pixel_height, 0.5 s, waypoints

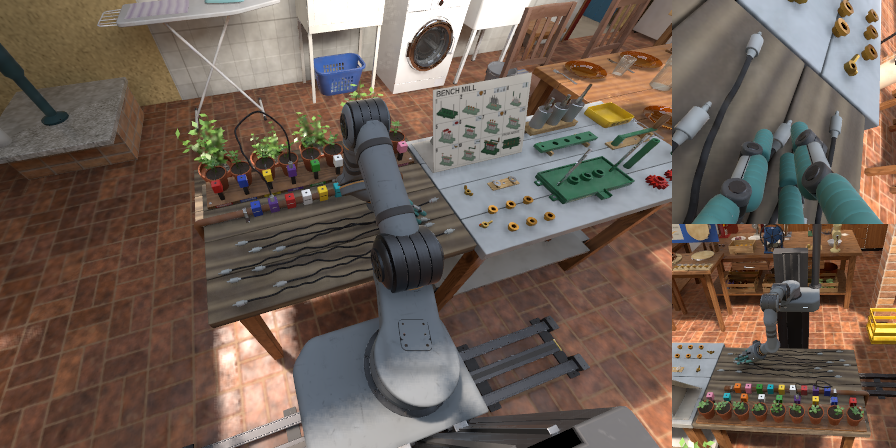R 281 759 585, 79 61 7, 61 -79 6, 21. Base. Head -17 54. Camera 790, 0 81 59, 100 0 0

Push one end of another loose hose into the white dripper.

R418217018500500500479 B500500500
